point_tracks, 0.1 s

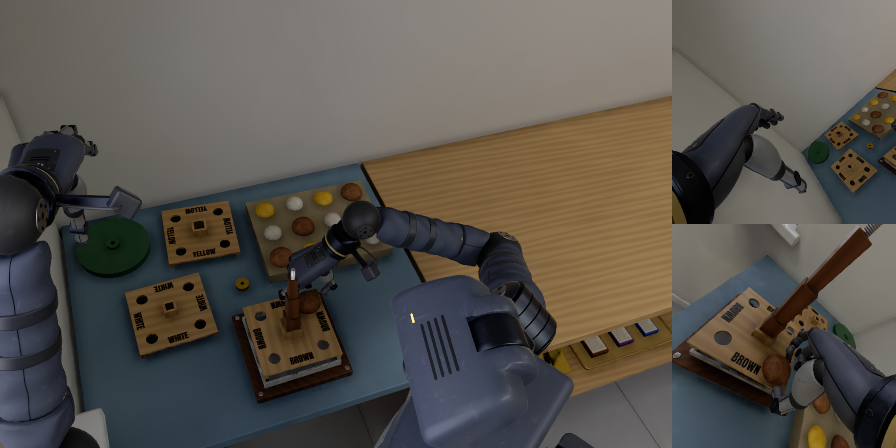R -58 151 1320, -7 64 77, -94 22 -27, 38, tips 14 11 113, 15 84 115, 6 44 65, -10 42 57, -22 41 52. L -312 -40 796, -10 34 93, 8 94 -34, 96, tips 15 12 123, 21 -106 124, 4 -106 125, -13 -107 122, -28 -104 102. Base. Camera 1199, 7 -64 -77
0: (308.7, 262.0, 1.228)
1: (320.0, 293.2, 1.328)
2: (293.0, 300.4, 1.312)
3: (0.014, 0.011, 0.113)
4: (0.015, 0.084, 0.115)
5: (0.006, 0.044, 0.065)
6: (-0.010, 0.042, 0.057)
7: (-0.022, 0.041, 0.052)
10: (52.9, 146.8, 0.684)
11: (80.2, 235.2, 0.777)
12: (85.5, 148.8, 0.816)
13: (0.015, 0.012, 0.123)
14: (0.021, -0.106, 0.124)
15: (0.004, -0.106, 0.125)
16: (-0.013, -0.107, 0.122)
17: (-0.028, -0.104, 0.102)
base: (0.000, 0.000, 0.000)

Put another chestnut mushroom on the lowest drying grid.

0: (308.8, 254.8, 1.212)
1: (320.2, 286.8, 1.312)
2: (292.8, 294.2, 1.296)
3: (0.014, 0.010, 0.115)
4: (0.015, 0.084, 0.116)
5: (0.006, 0.043, 0.071)
6: (-0.010, 0.041, 0.062)
7: (-0.022, 0.040, 0.055)
10: (52.9, 146.8, 0.684)
11: (80.2, 235.2, 0.777)
12: (85.5, 148.7, 0.816)
